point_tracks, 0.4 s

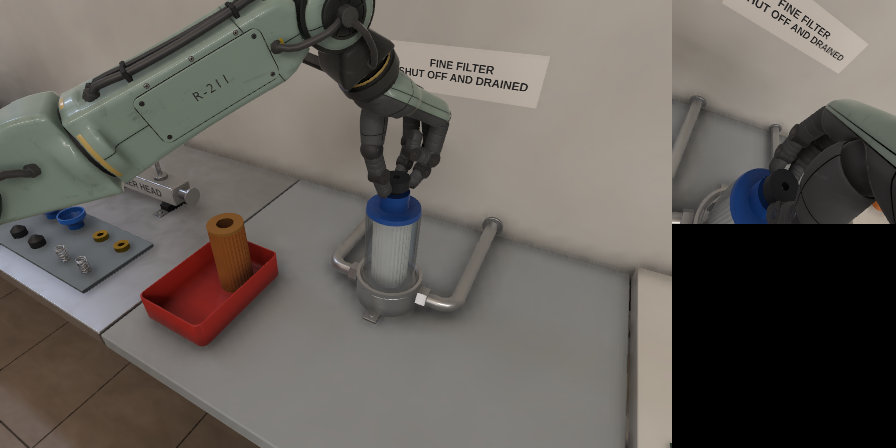R 82 -63 563, 2 81 59, 80 -37 47, 27, tips 15 33 148, 32 77 150, 8 80 150, -13 52 68. Camera 504, -2 -81 -59
0: (400.7, 90.0, 0.492)
1: (381.6, 182.6, 0.552)
2: (406.6, 171.8, 0.574)
3: (0.015, 0.033, 0.148)
4: (0.032, 0.077, 0.150)
5: (0.008, 0.080, 0.150)
6: (-0.013, 0.052, 0.068)

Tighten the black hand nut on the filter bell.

0: (401.1, 89.6, 0.491)
1: (383.8, 178.1, 0.560)
2: (406.4, 176.1, 0.563)
3: (0.028, 0.066, 0.136)
4: (0.028, 0.062, 0.144)
5: (0.007, 0.063, 0.143)
